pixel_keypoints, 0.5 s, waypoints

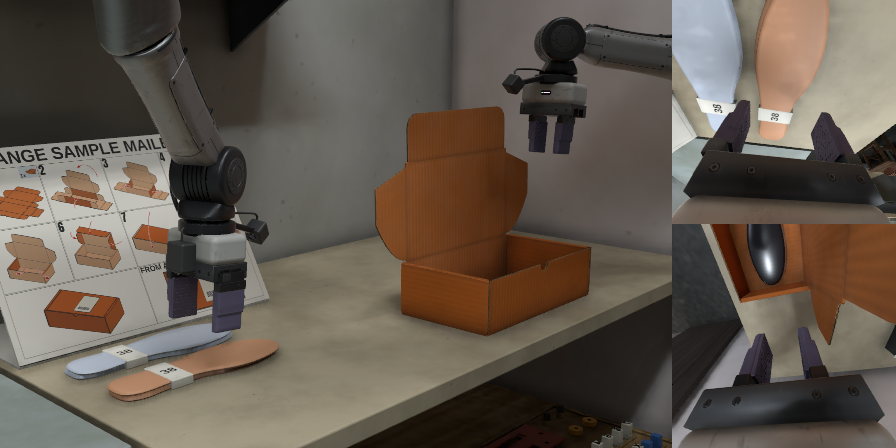R 358 -131 1456, -7 99 10, -72 -12 68, 35. L -163 111 1075, -5 99 13, 72 13 -68, 76. Base. Camera 1193, -1 -98 -20

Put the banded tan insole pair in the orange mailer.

R718275500 L333519477356678476308653477 B500500500
